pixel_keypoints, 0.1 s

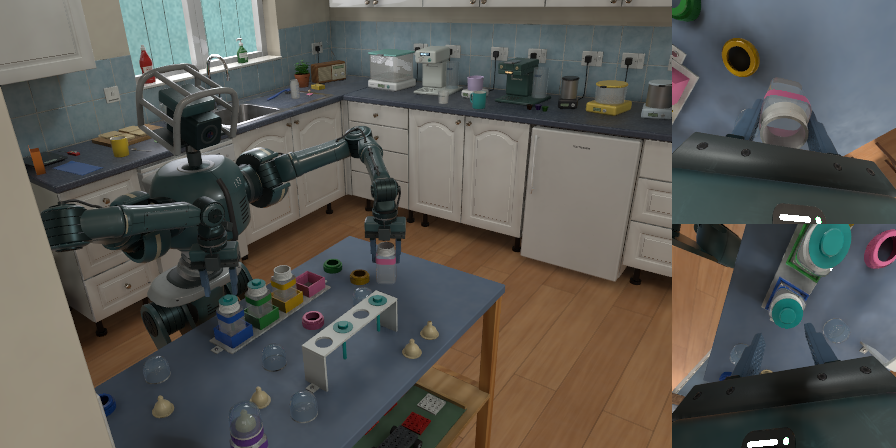R -281 161 1361, 6 91 42, 100 -7 0, 56. L 142 97 1583, 6 91 42, 99 2 -17, 55. Base. Camera 867, -6 -90 -42

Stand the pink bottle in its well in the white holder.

R367548475359615476390612476 L537485496550542500527544493 B500500500
